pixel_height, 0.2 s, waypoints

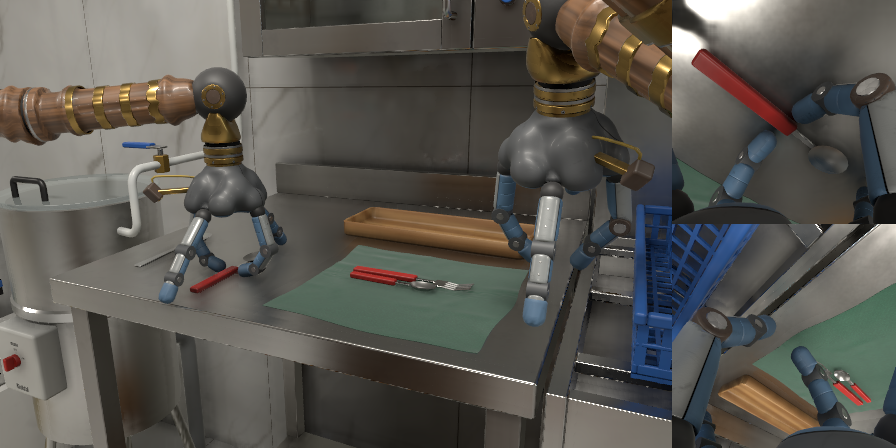R 259 223 648, 12 97 23, -88 0 47, 30, tips 0 -25 179, 146 0 157, 0 25 179, -146 0 157. L -177 321 867, 0 100 0, -89 0 46, 29, tips 0 24 163, 145 0 158, 0 -24 162, -146 0 157. Camera 321, -1 27 96, 100 3 0

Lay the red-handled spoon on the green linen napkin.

R555251098500500500501t500500500i500500500m500500500r500500500 L231273000500499500499t500500500i500500501m500501501r500500500
